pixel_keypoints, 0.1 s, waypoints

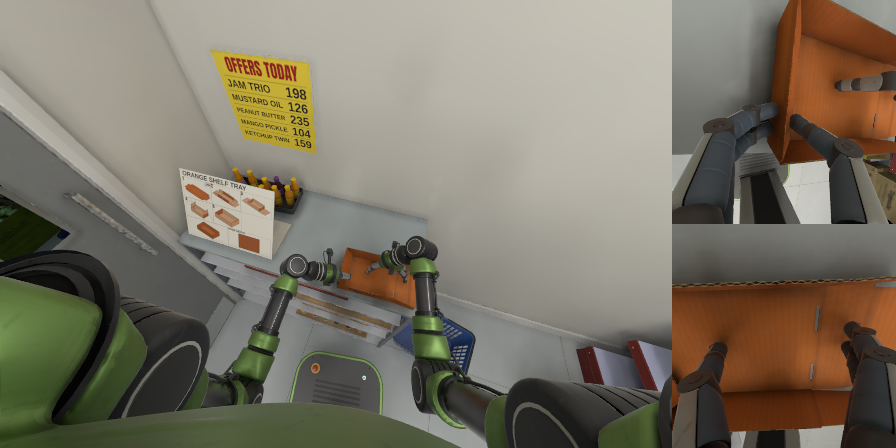R 199 199 884, 2 58 81, 98 15 -14, 126, tips 0 -74 146, 12 72 147, -12 73 147. L 18 201 863, 38 29 88, 92 1 -40, 13, tips 0 14 145, 12 -14 146, -12 -18 145. Base. Camera 862, 0 -58 -82

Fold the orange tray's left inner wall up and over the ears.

R556549487533566488567575489t500504500i500496500m500496500 L494573501505578512500576503t500496498i500505498m500502499 B500500500
